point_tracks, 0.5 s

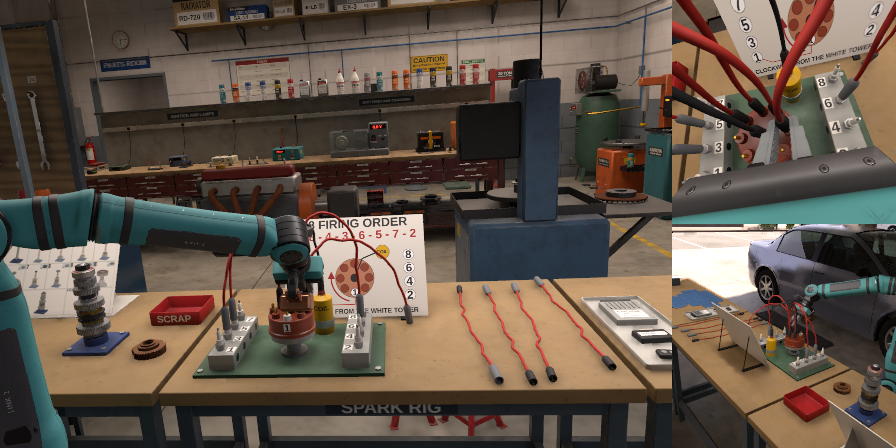R -76 162 1249, 11 58 81, 99 -5 -9, 16. Base. Camera 598, -7 -97 -22
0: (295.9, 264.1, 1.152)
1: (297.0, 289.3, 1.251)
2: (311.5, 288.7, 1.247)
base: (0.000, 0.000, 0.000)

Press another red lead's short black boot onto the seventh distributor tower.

0: (296.6, 270.8, 1.154)
1: (300.7, 294.9, 1.253)
2: (308.9, 294.6, 1.251)
